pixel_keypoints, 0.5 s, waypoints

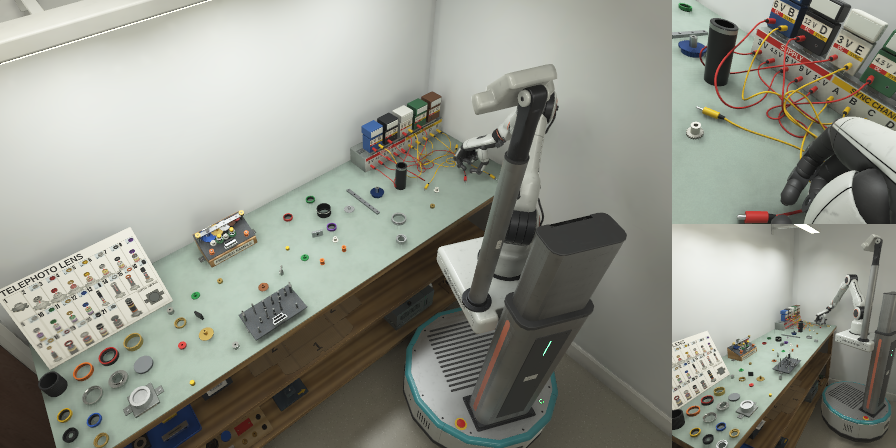R 571 -225 1922, -7 81 58, -79 -40 47, 3, tips 25 49 153, 25 85 155, 9 62 104, -14 57 92, -30 56 83. Base. Camera 2110, -7 -69 -72

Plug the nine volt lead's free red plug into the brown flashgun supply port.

R636386501633426500625421503t499498502i499502501m500500502r500500502l500500501 B500500500
